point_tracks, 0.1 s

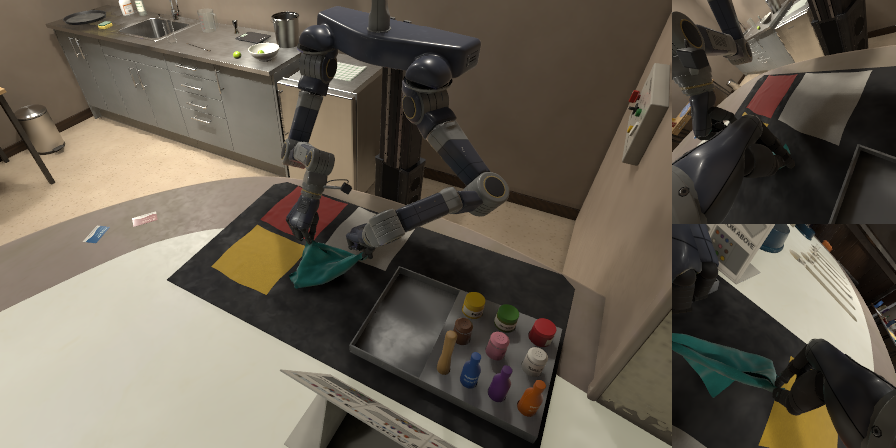R -82 51 1243, 4 74 67, -51 59 -62, 0, tips 14 31 124, 18 45 124, 6 45 63, -10 43 56, -22 42 51. L 89 86 1180, 4 73 68, 43 60 -67, 0, tips 7 -51 122, 19 -37 120, 6 -46 63, -10 -43 56, -22 -42 51. Base. Camera 989, -4 -74 -67
0: (303.8, 209.2, 1.162)
1: (309.4, 238.0, 1.249)
2: (305.6, 242.2, 1.237)
3: (0.014, 0.031, 0.124)
4: (0.018, 0.045, 0.124)
5: (0.006, 0.045, 0.063)
6: (-0.010, 0.043, 0.056)
7: (-0.022, 0.042, 0.051)
10: (367.2, 222.2, 1.098)
11: (368.2, 255.9, 1.173)
12: (364.8, 251.3, 1.187)
13: (0.007, -0.051, 0.122)
14: (0.019, -0.037, 0.120)
15: (0.006, -0.046, 0.063)
16: (-0.010, -0.043, 0.056)
17: (-0.022, -0.042, 0.051)
base: (0.000, 0.000, 0.000)

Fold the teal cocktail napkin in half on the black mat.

0: (302.9, 202.0, 1.153)
1: (309.0, 231.7, 1.239)
2: (305.2, 235.8, 1.226)
3: (0.017, 0.057, 0.115)
4: (0.022, 0.023, 0.111)
6: (-0.011, 0.043, 0.056)
10: (366.5, 214.8, 1.079)
11: (367.4, 249.6, 1.154)
12: (364.5, 244.8, 1.167)
13: (0.017, -0.067, 0.116)
14: (0.021, -0.027, 0.114)
15: (0.006, -0.045, 0.063)
16: (-0.010, -0.044, 0.056)
